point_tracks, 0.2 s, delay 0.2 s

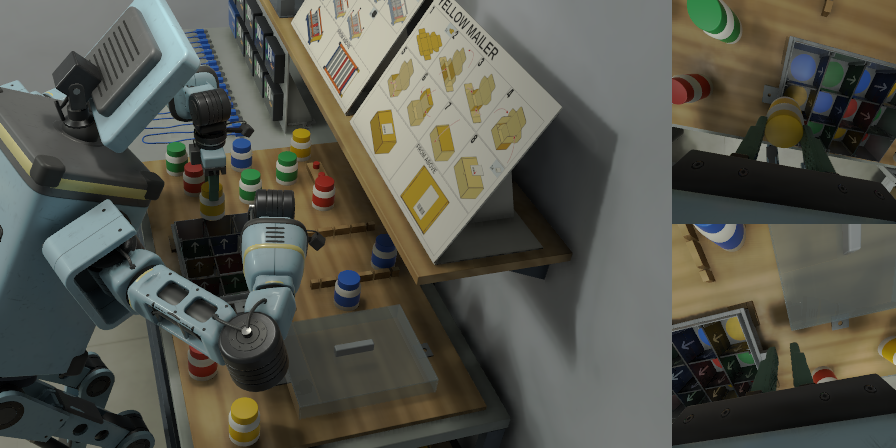R -129 134 1554, -8 78 62, 29 61 -73, 18. L -278 -80 1752, -8 78 62, 29 62 -73, 46. Base. Camera 1208, 8 -78 -62
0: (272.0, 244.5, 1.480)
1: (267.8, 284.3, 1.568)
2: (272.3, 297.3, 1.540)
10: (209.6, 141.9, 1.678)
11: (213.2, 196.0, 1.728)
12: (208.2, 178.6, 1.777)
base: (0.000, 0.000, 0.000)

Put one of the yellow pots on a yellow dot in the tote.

0: (271.8, 244.1, 1.479)
1: (267.7, 283.8, 1.568)
2: (272.2, 296.9, 1.540)
10: (217.5, 148.5, 1.664)
11: (220.9, 201.5, 1.718)
12: (216.4, 186.5, 1.759)
